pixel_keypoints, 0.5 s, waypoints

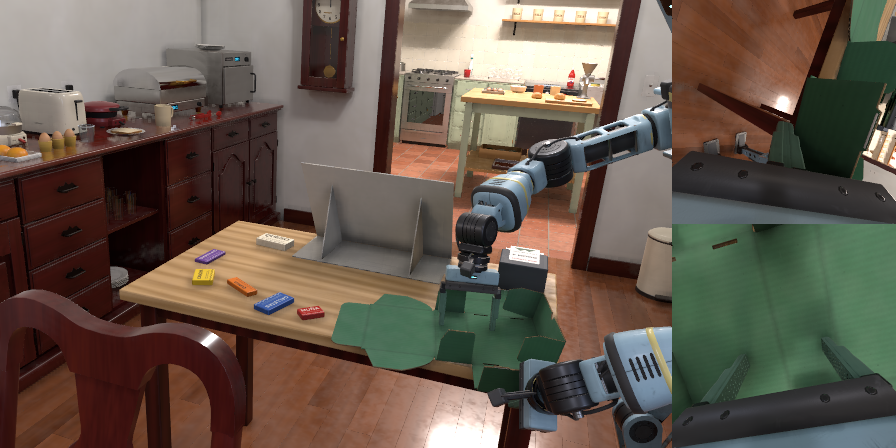R 291 218 1304, -8 99 11, -99 -9 13, 100. L 330 327 1078, -10 39 92, 13 -91 40, 0. Base. Camera 619, 5 -95 -32

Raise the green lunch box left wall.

R634572503657656503600647503 L707698509679716504679736500 B500500500
